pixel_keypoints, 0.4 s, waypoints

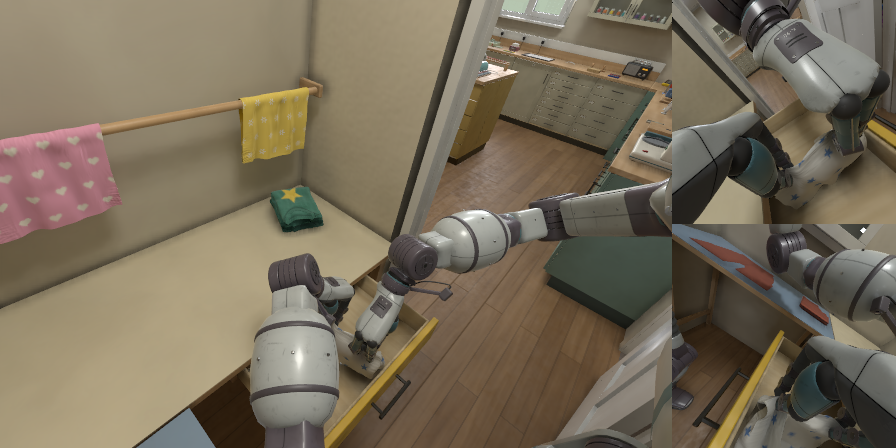R 79 301 783, -12 79 60, -68 38 -63, 0, tips 20 47 154, 30 64 155, 4 59 153. L -11 243 847, -12 78 61, -69 38 -62, 0, tips 21 -47 154, 31 -64 155, 6 -61 153. Base. Camera 1526, 12 -78 -61

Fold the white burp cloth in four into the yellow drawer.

R530664473525704479518716473t506540481i498471486m503490495 L488611476480661477486654478t505460481i497529486m501509495 B500500500
